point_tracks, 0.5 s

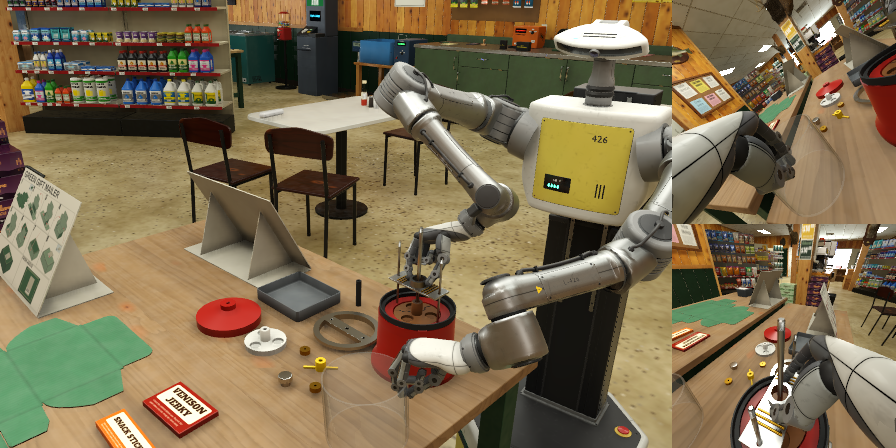R 182 114 1259, -35 93 -5, -75 -25 61, 19, tips 14 24 134, 16 73 135, 7 47 71, -11 45 63. L 128 297 1032, -34 82 46, 88 45 -15, 0, tips 17 -43 133, 26 -57 135, 7 -56 135, -11 -47 60. Base. Camera 794, 0 -93 -37
0: (436.8, 224.0, 1.265)
1: (425.5, 277.9, 1.247)
2: (410.5, 272.5, 1.271)
3: (0.014, 0.024, 0.134)
4: (0.016, 0.073, 0.135)
5: (0.007, 0.047, 0.071)
6: (-0.011, 0.045, 0.063)
10: (434.4, 339.6, 0.976)
11: (411.4, 390.9, 1.030)
12: (401.4, 385.4, 1.033)
13: (0.017, -0.043, 0.133)
14: (0.026, -0.057, 0.135)
15: (0.007, -0.056, 0.135)
16: (-0.011, -0.047, 0.060)
base: (0.000, 0.000, 0.000)

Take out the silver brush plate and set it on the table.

0: (439.9, 178.5, 1.227)
1: (425.4, 232.5, 1.213)
2: (415.7, 229.6, 1.228)
3: (0.015, 0.045, 0.129)
4: (0.019, 0.053, 0.129)
5: (0.007, 0.049, 0.068)
6: (-0.011, 0.045, 0.061)
10: (434.7, 339.1, 0.976)
11: (411.3, 390.4, 1.030)
12: (401.3, 384.8, 1.033)
13: (0.014, -0.081, 0.112)
14: (0.020, -0.035, 0.123)
15: (0.004, -0.032, 0.118)
16: (-0.011, -0.046, 0.061)
